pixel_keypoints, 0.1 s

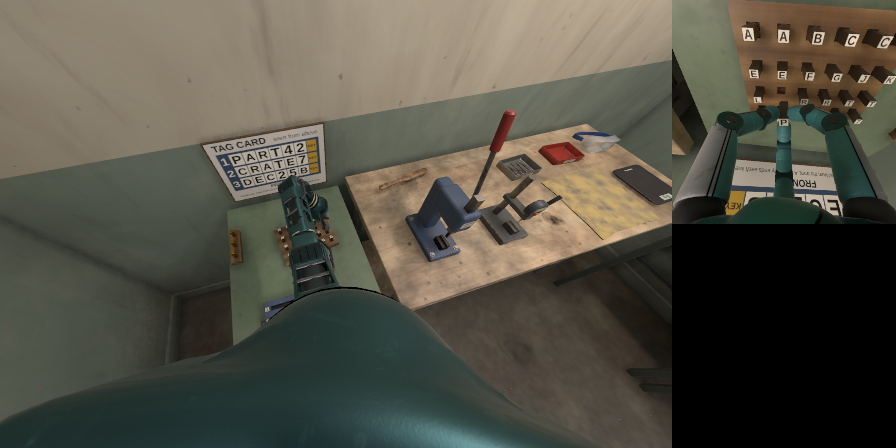R -89 -17 902, -10 37 92, -99 -6 -9, 11, tips 0 -15 152, 12 7 152, -11 6 152. Base. Camera 844, 0 -54 -84

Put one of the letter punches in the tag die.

R476478462478500465472500464t500505498i494496497m505498498
